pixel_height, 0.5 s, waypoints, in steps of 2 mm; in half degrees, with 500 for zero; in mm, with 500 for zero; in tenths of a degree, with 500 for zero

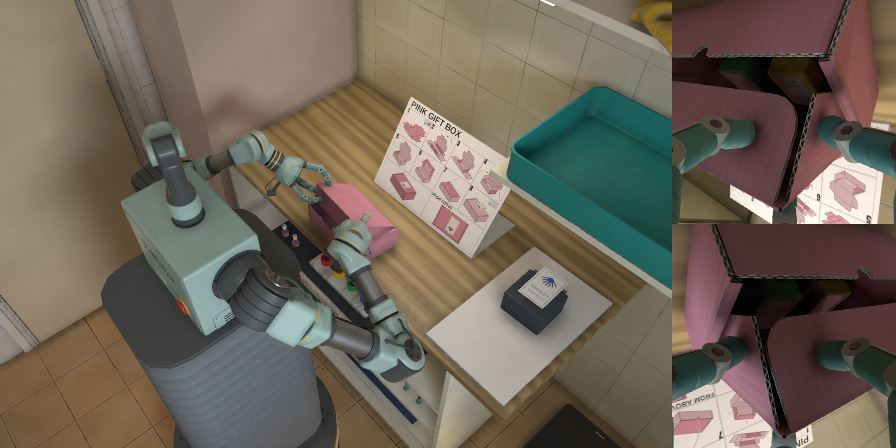R 2 1264 1071, 12 62 78, -44 -67 60, 49, tips 0 -37 147, 28 17 146, -24 14 145. L -103 1265 1222, 76 62 -16, -40 66 64, 47, tips 0 34 146, 26 -16 145, -27 -15 146. Base. Camera 2191, -4 76 65, 100 5 0

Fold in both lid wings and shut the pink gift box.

R354235454483519475497t500501499i500497499m502498499 L317195455528481506501t500500500i501500500m500500499 B500500500
